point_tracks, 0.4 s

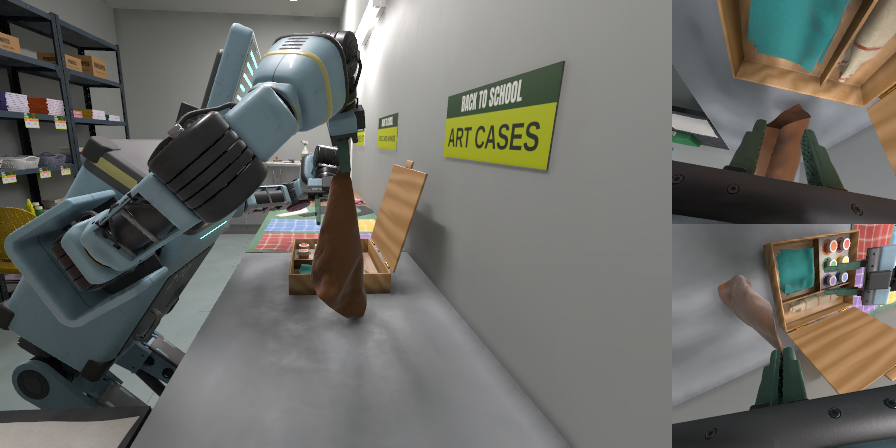R 18 -120 706, 11 75 65, -13 -64 76, 2. L -22 -11 957, 3 90 -44, 100 0 7, 40. Base. Camera 398, 2 -97 -23
0: (337.3, 106.2, 0.628)
1: (344.7, 166.5, 0.698)
2: (343.1, 161.0, 0.714)
10: (326.1, 182.0, 1.009)
11: (337.9, 219.1, 0.959)
12: (316.0, 219.1, 0.955)
base: (0.000, 0.000, 0.000)

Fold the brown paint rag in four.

0: (337.6, 122.6, 0.597)
1: (344.1, 183.7, 0.667)
2: (342.6, 178.1, 0.683)
10: (326.1, 182.0, 1.009)
11: (337.9, 219.1, 0.959)
12: (316.0, 219.1, 0.954)
